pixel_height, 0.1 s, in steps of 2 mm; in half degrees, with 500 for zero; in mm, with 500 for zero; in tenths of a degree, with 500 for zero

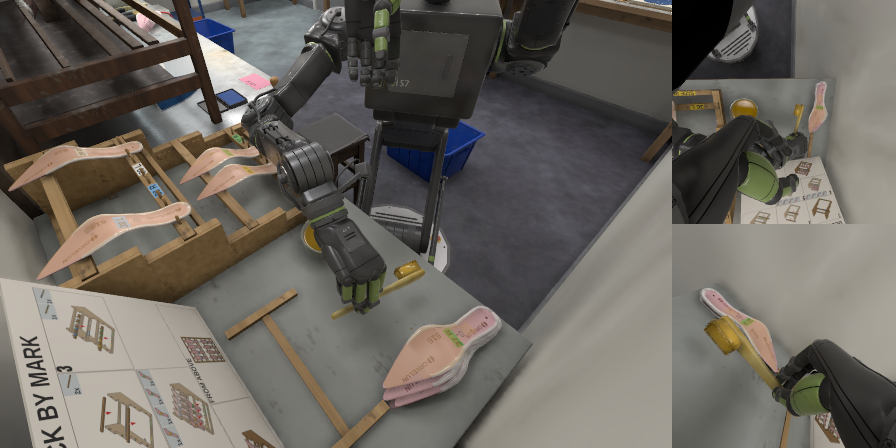R 33 479 268, -1 97 -26, 67 -19 -72, 1, tips 17 42 124, 20 60 127, 4 56 127, -10 40 66, -22 39 60. L 59 178 432, -8 36 -93, -23 -92 -33, 24, tips 15 -27 124, 22 -67 126, 4 -66 126, -12 -67 122, -28 -70 110. Base. Camera 1387, -1 75 67, 100 1 0

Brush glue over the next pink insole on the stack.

R363293451497482499499t502521491i500489497m501490495r500500500l501500500 L383063604500500500499i500500500m500500500r500500500l500500500 B500500500
